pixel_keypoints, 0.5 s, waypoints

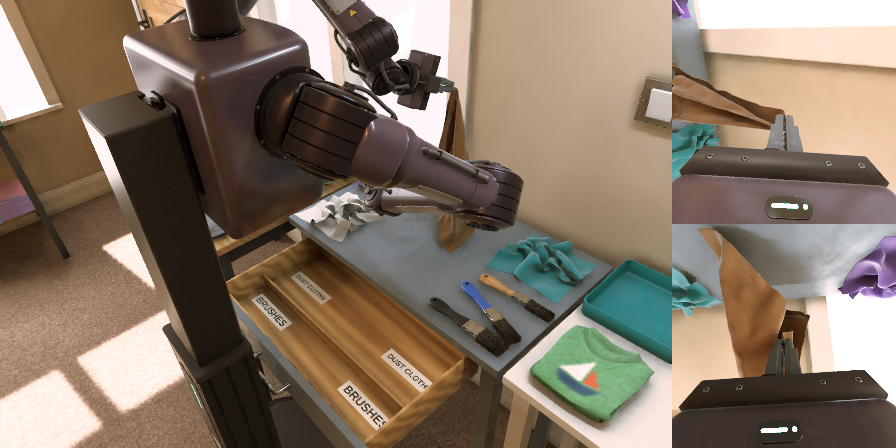R 241 -105 1208, 73 3 69, -61 -42 67, 2. L 242 -302 1066, 76 -7 65, 23 -90 -36, 2. Base. Camera 1613, -10 -80 -59

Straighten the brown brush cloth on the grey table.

R565428500600439498591432502 L573283500610284499607302501 B500500500
